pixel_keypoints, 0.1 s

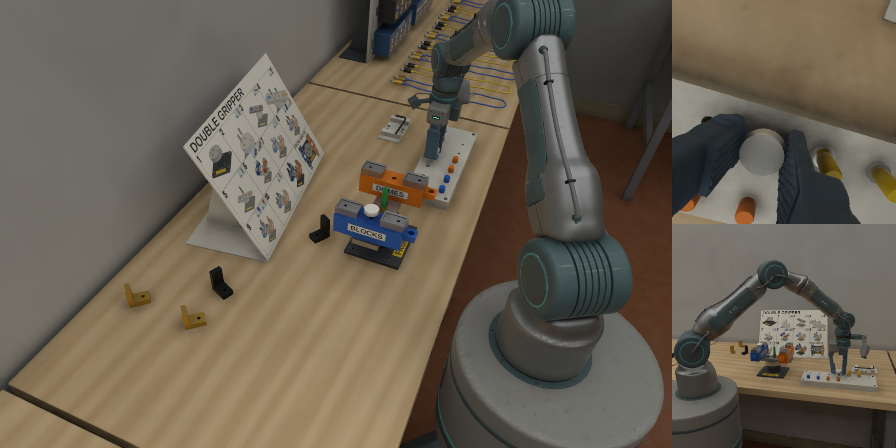R 259 -198 1407, -3 74 67, 39 -61 69, 28. Base. Camera 1695, 3 -74 -67

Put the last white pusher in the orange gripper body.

R605318493597382500598376487 B500500500
